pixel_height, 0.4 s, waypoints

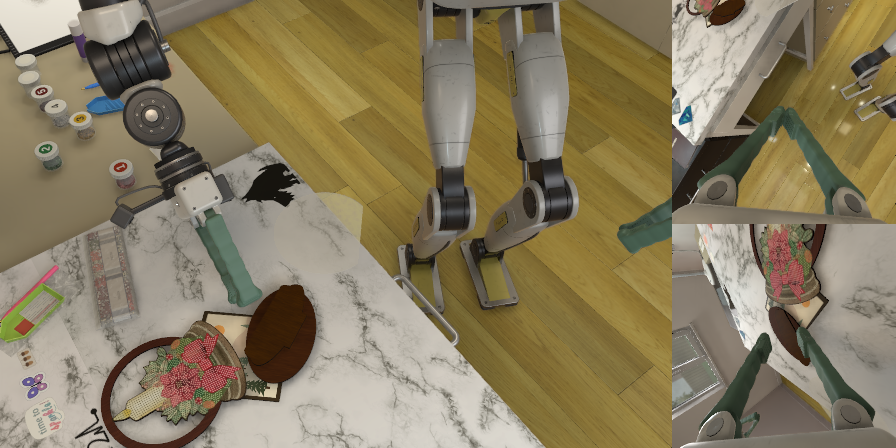R -127 740 459, 42 65 -63, -36 76 54, 41. L 380 678 501, -61 79 3, 47 33 82, 0. Camera 801, 0 79 61, 100 0 0

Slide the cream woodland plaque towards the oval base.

R230307048500500500500 L631236123500501499500
